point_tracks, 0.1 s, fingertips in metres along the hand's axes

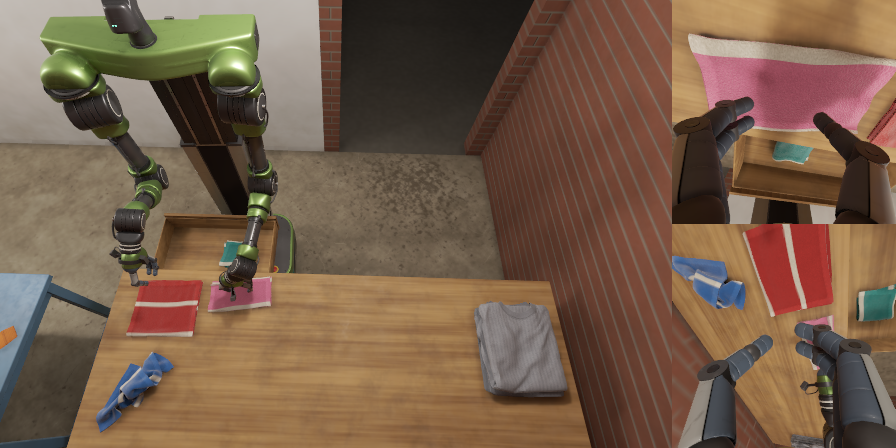R -651 184 1232, 0 64 77, 18 -76 63, 24, tips 0 -21 145, 12 20 146, -12 20 147. L -404 269 1476, 0 45 89, -99 10 -6, 66, tips 0 42 146, 12 -41 147, -12 -41 147. Base. Camera 2293, 0 -46 -89
0: (132.0, 256.6, 1.140)
1: (144.0, 281.6, 1.219)
2: (150.5, 270.8, 1.246)
3 thumb: (0.000, -0.021, 0.145)
4 index: (0.012, 0.020, 0.146)
5 middle: (-0.012, 0.020, 0.147)
10: (230.2, 278.6, 1.369)
11: (227.3, 288.9, 1.473)
12: (248.1, 286.6, 1.478)
13 thumb: (0.000, 0.042, 0.146)
14 index: (0.012, -0.041, 0.147)
15 middle: (-0.012, -0.041, 0.147)
base: (0.000, 0.000, 0.000)

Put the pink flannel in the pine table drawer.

0: (132.0, 256.5, 1.140)
1: (144.0, 281.5, 1.219)
2: (150.5, 270.7, 1.246)
10: (231.8, 280.9, 1.392)
11: (228.5, 291.0, 1.496)
12: (249.2, 288.8, 1.502)
